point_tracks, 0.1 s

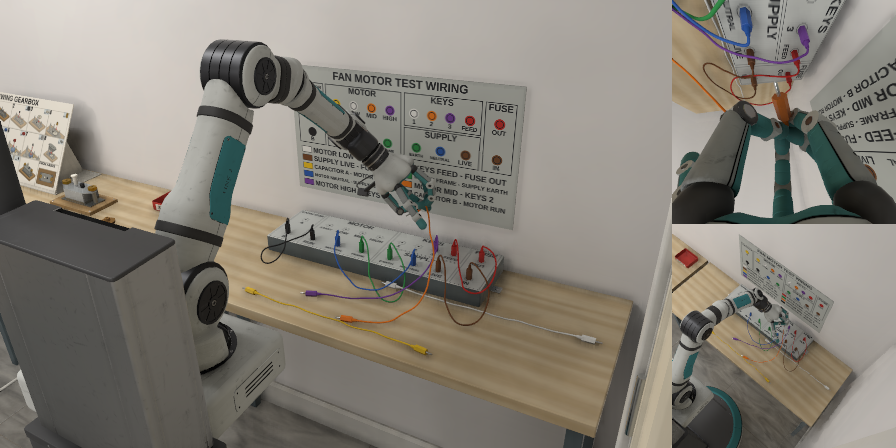R 207 -41 1394, 73 65 21, 68 -72 -13, 0, tips 0 -4 132, 9 -3 147, 5 4 135, -6 5 134, -112 -36 129. Base. Camera 814, -5 -88 -46
0: (388.6, 169.3, 1.369)
1: (423.5, 208.0, 1.395)
2: (429.6, 201.5, 1.393)
3: (0.000, -0.004, 0.132)
4: (0.009, -0.003, 0.147)
5: (0.005, 0.004, 0.135)
6: (-0.006, 0.005, 0.134)
7: (-0.112, -0.036, 0.129)
base: (0.000, 0.000, 0.000)

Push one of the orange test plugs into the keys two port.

0: (387.5, 180.9, 1.425)
1: (424.1, 216.1, 1.445)
2: (431.3, 206.6, 1.443)
3: (0.000, 0.012, 0.116)
4: (-0.007, -0.003, 0.138)
5: (-0.008, -0.011, 0.118)
6: (0.007, -0.009, 0.118)
